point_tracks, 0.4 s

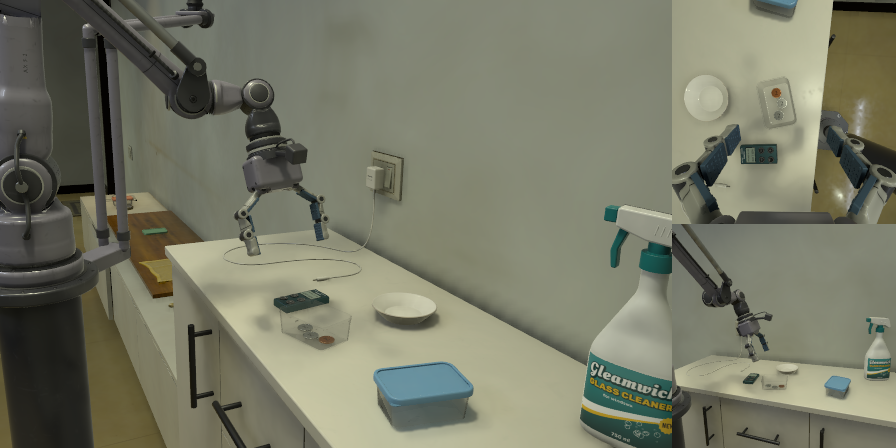R -70 37 921, 22 97 -2, -84 18 -50, 106. Camera 407, 3 -97 -25
0: (271.7, 170.9, 0.923)
1: (324.2, 238.9, 0.953)
2: (251.5, 255.7, 0.889)

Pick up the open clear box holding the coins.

0: (278.3, 194.6, 0.945)
1: (324.6, 260.9, 0.987)
2: (263.5, 277.8, 0.901)
